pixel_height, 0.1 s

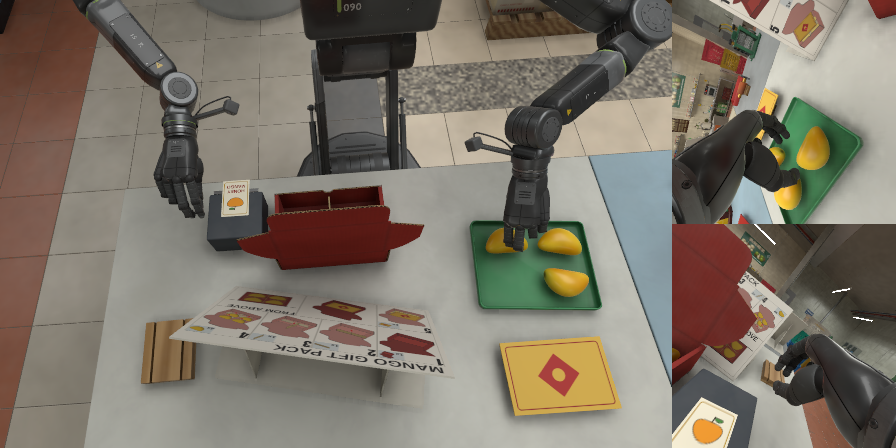R -297 732 360, 4 82 -57, 6 -57 -82, 13, tips 15 33 124, 24 61 126, 6 61 125, -10 41 66, -21 39 60. L 350 799 334, 35 93 -11, 31 -1 95, 48, tips 15 -15 124, 24 -78 126, 7 -78 125, -10 -41 66, -22 -39 60. Base. Camera 894, -3 92 40, 100 3 0

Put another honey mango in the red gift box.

R196207162500500500501t500500500i500500500m500500500r500500500l500500500 L518230087499498499501t500500500i500499500m500500500r500500499l500500499 B500500500
